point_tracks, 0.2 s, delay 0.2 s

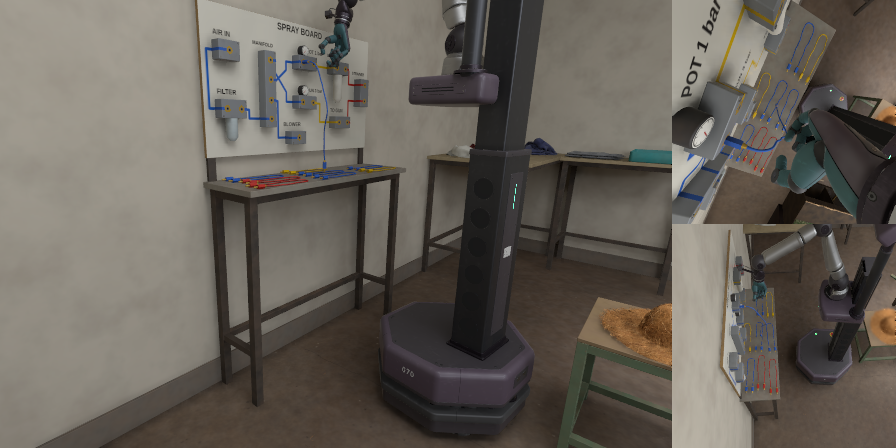R -44 -609 1479, -64 72 -28, 47 65 59, 12, tips 17 27 107, 17 66 108, 6 43 74, -10 40 66, -21 39 59. Base. Camera 996, 2 -97 -25
0: (343.6, 39.3, 1.512)
1: (320.9, 54.4, 1.469)
2: (325.2, 62.3, 1.488)
3: (0.017, 0.027, 0.107)
4: (0.017, 0.066, 0.108)
5: (0.006, 0.043, 0.074)
6: (-0.010, 0.040, 0.066)
7: (-0.021, 0.039, 0.059)
base: (0.000, 0.000, 0.000)

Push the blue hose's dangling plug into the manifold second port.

0: (349.6, 38.4, 1.466)
1: (335.7, 60.3, 1.419)
2: (339.8, 67.0, 1.444)
3: (0.017, 0.028, 0.107)
4: (0.018, 0.067, 0.108)
